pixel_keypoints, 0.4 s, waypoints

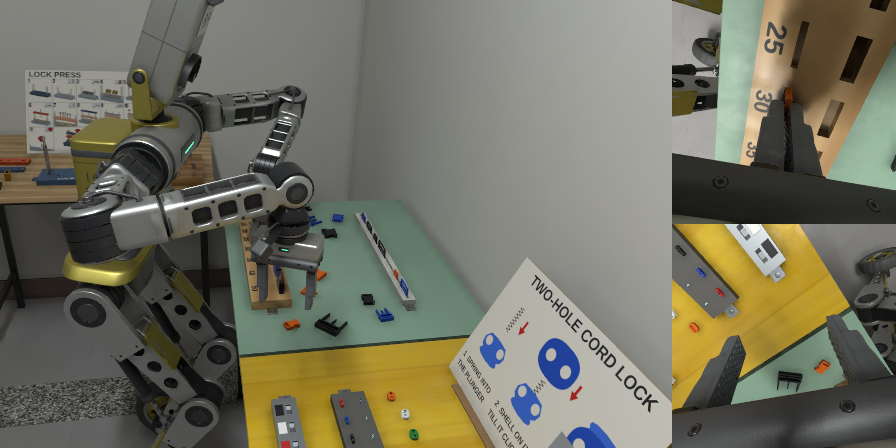R -85 126 996, -7 89 45, -98 -15 15, 70. L -210 46 1527, -18 90 40, 96 7 27, 3. Base. Camera 790, 7 -89 -45

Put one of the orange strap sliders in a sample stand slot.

R452516500 L419466496422528499416528501 B500500500
